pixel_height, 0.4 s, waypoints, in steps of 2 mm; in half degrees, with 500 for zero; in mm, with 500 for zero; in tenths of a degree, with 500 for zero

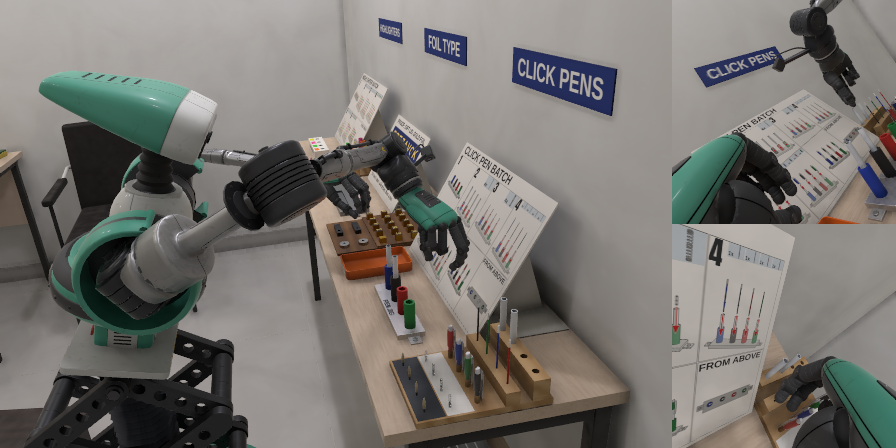R 157 489 936, 4 100 -4, 69 -6 -72, 46, tips 15 17 125, 24 77 125, 6 77 125, -10 40 66, -21 40 59. L 7 507 1245, 51 74 -44, -63 67 39, 8, tips 15 -35 125, 21 -58 125, 4 -59 126, -12 -59 122, -28 -61 110. Base. Camera 1446, -3 40 92, 100 8 0

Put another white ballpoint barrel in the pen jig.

R513295471499499501501t500500500i500500500m500500500r500500500l500500500 L356209470t500500500i500501501m500500500r500500500l500500500 B500500500
